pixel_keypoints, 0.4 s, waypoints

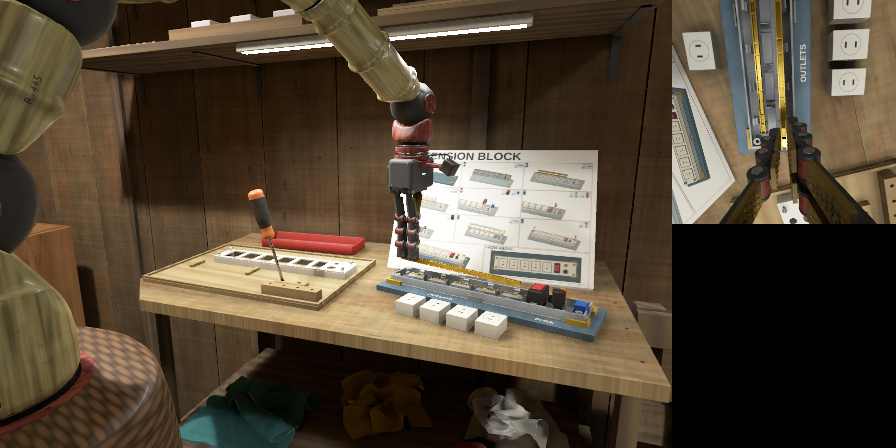R 147 49 901, 2 98 21, -62 18 -76, 6. Base. Camera 1130, -2 -98 -21

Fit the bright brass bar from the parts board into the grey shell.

R576461504578547501572552506 B500500500
